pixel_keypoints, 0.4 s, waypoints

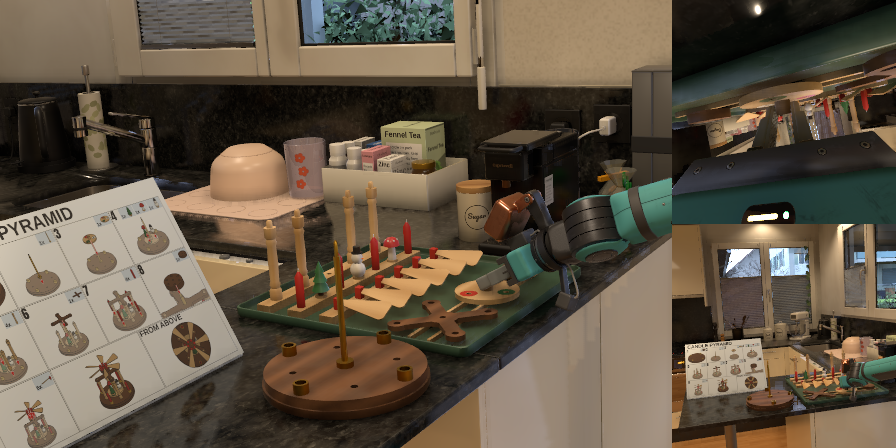R 252 91 1657, -59 38 72, -69 24 -69, 20. Camera 1469, -8 -97 -25

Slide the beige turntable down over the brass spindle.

R705537499656574495649579503
